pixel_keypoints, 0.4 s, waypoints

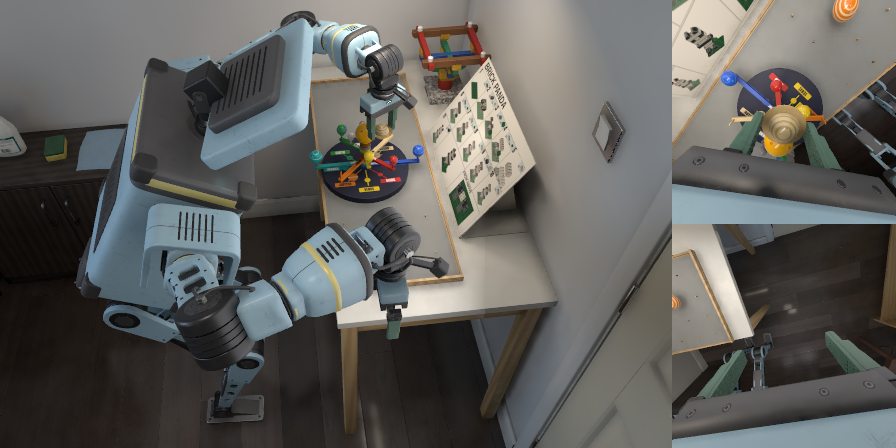R 95 151 1138, 3 63 77, 11 77 -63, 110. L 120 -248 1606, 3 64 77, -81 46 -36, 56. Base. Camera 1299, -3 -63 -77

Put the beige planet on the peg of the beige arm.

R553564500 L555275555543336553562321550 B500500500
